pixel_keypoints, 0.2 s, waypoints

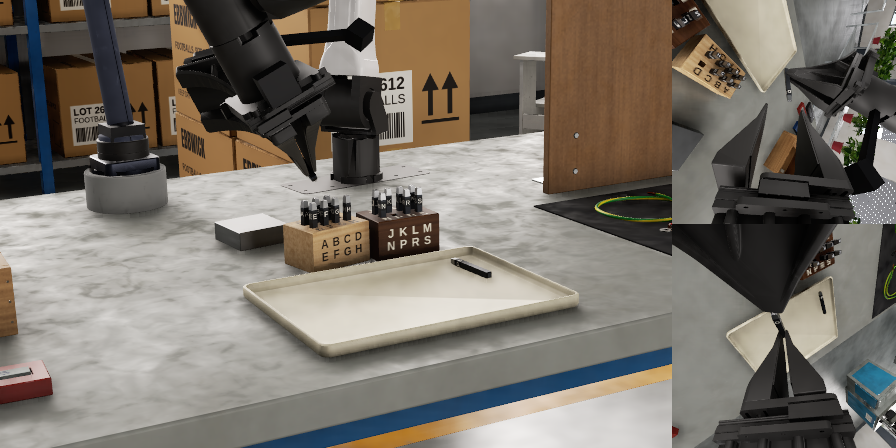R -29 -57 1035, 45 81 38, 84 -53 12, 5. L -54 -100 1091, 7 77 -64, -28 -60 -75, 40. Camera 330, -3 -97 -26

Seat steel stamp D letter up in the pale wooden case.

R407238502459416500477399500 L440222500435316502453372499
